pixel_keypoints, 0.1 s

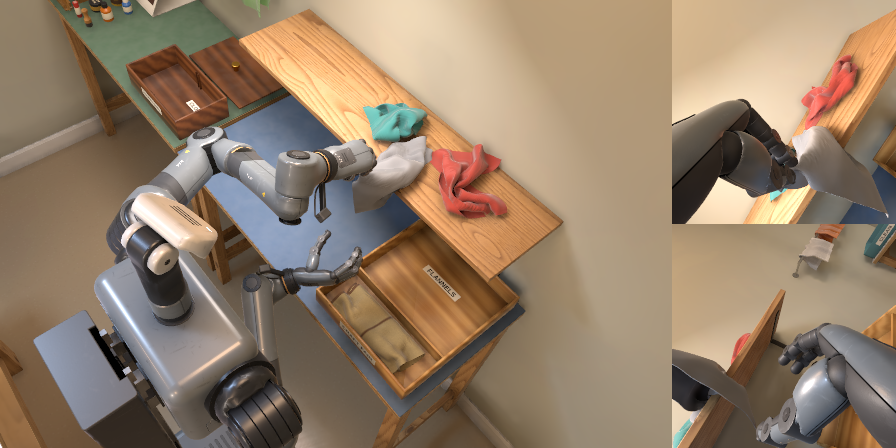R 13 50 1389, 54 -81 21, 83 47 -30, 70, tips 17 4 124, 27 89 125, 6 90 125, -16 90 121. L 53 -115 1242, 13 7 99, -88 47 9, 0, tips 13 -37 124, 24 -50 125, 6 -51 125, -13 -47 121. Base. Camera 2259, 5 -57 -82

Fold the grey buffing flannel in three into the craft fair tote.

R475592500489517497517543499t500500500i500500500m500500500r500500500 L518404500t507472488i498517493m500508496r500499500 B500500500
